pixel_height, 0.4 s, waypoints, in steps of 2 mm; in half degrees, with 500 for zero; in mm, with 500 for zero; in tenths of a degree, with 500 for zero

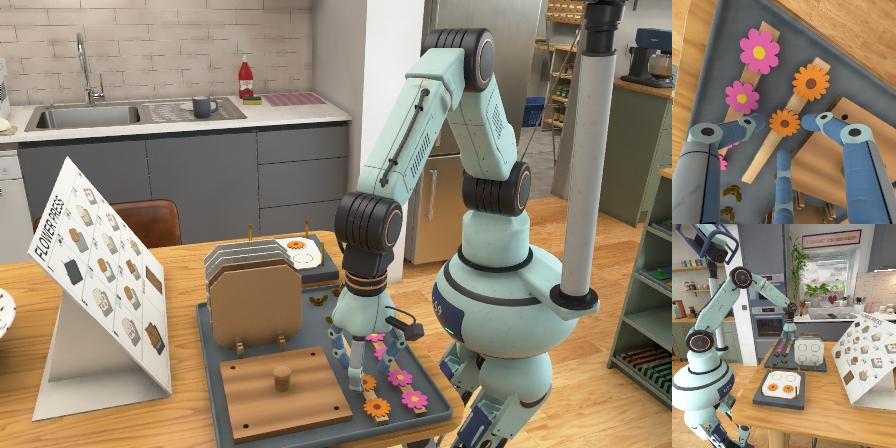R 53 559 707, 1 100 1, -96 1 -28, 49, tips 0 -33 146, 27 16 146, -28 16 147. Base. Camera 1545, 1 40 91, 100 -2 0

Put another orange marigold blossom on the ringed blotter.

R360376487499500500491t500505500i496498500m505497500 B499500500
